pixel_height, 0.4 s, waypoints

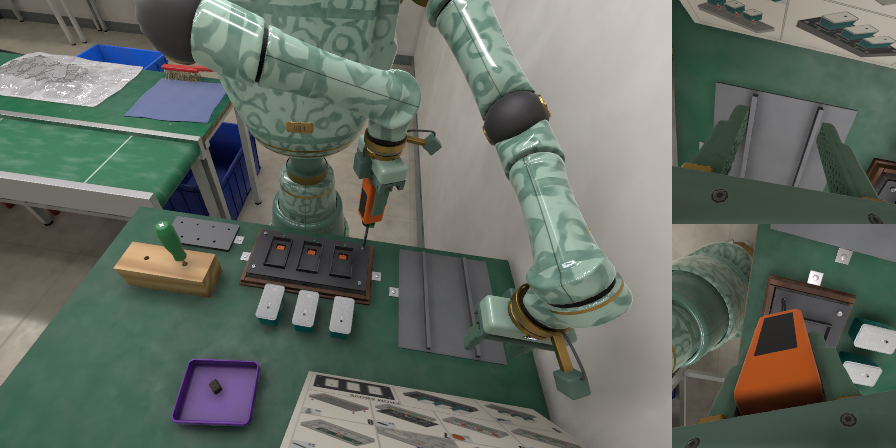R 96 432 428, 0 100 -2, 31 -1 -95, 42. L 281 495 168, 0 100 1, -99 0 16, 60. Base. Camera 636, 4 76 64, 100 -5 0

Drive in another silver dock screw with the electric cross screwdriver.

R371202198500500500490 L490345140500500500500 B500500500
